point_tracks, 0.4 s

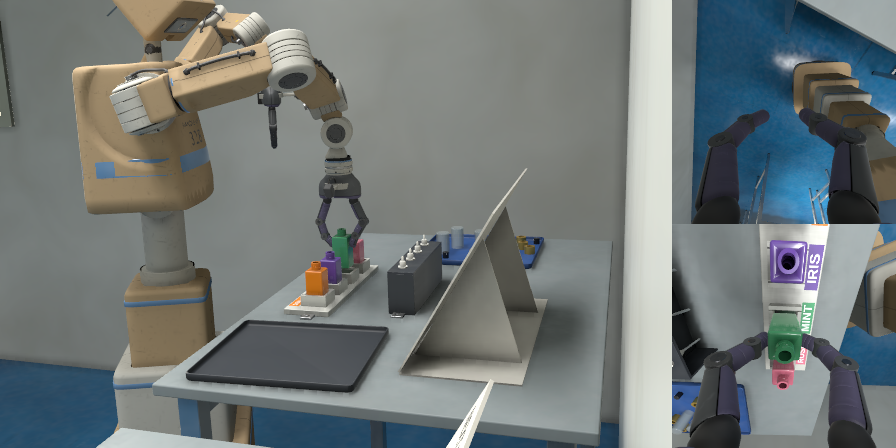R 14 35 1723, 5 98 22, -94 -3 34, 30, tips 0 -23 146, 0 24 147. L -167 -223 2148, 5 97 22, 8 21 -97, 34, tips 0 26 146, 0 -25 147. Base. Camera 1357, -5 -98 -21
0: (338.7, 184.8, 1.697)
1: (352.5, 239.7, 1.715)
2: (330.6, 239.0, 1.732)
3: (0.000, -0.023, 0.146)
4: (0.000, 0.024, 0.147)
10: (270.2, 95.8, 2.122)
11: (273.2, 141.7, 2.122)
12: (273.2, 139.5, 2.175)
13: (0.000, 0.026, 0.146)
14: (0.000, -0.025, 0.147)
base: (0.000, 0.000, 0.000)

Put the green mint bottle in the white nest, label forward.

0: (338.9, 193.0, 1.703)
1: (349.3, 247.5, 1.723)
2: (333.9, 247.0, 1.735)
3: (0.000, -0.010, 0.142)
4: (0.000, 0.004, 0.140)
